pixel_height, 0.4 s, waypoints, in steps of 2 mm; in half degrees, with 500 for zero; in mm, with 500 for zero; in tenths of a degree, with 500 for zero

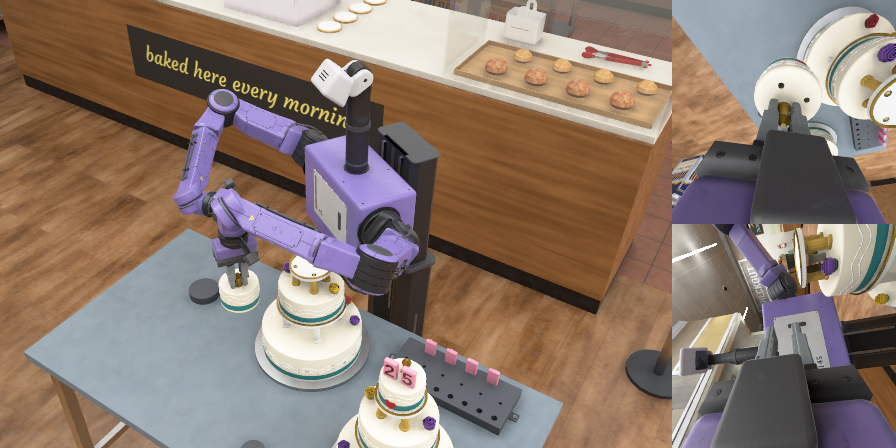R -195 1133 1468, 93 -1 -38, 1 100 0, 22. L -224 1137 1229, -1 100 0, 93 1 37, 19. Base. Camera 2202, 0 62 79, 100 -1 0

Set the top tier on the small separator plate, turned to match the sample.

R258216535 L287238568500553499481 B500500500
